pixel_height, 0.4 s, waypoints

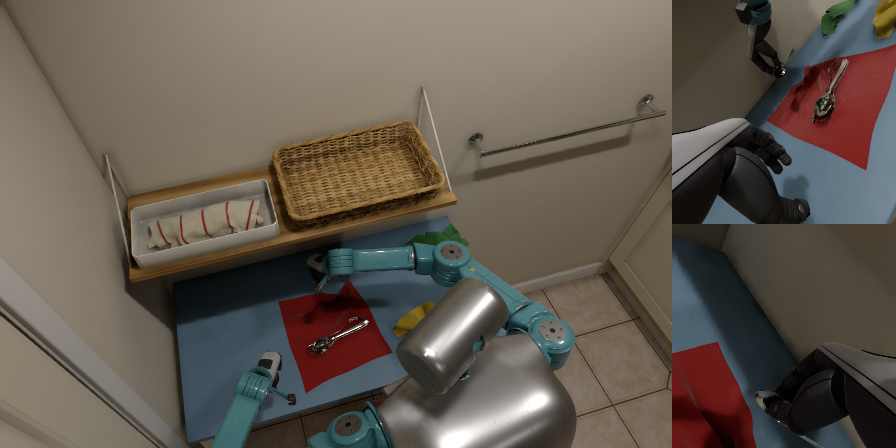R -92 1305 798, 3 100 -4, -59 5 81, 0, tips 16 42 122, 20 56 124, 5 57 124. L -205 1304 500, 0 100 0, -3 0 -100, 44, tips 15 -17 124, 21 -77 126, 4 -76 125. Base. Camera 1386, -3 79 61, 100 3 0

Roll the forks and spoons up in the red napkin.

R319282082499502499500t500512496i500491497m500497499 L275377082500500500499t500500500i500500500m500500500 B500500500
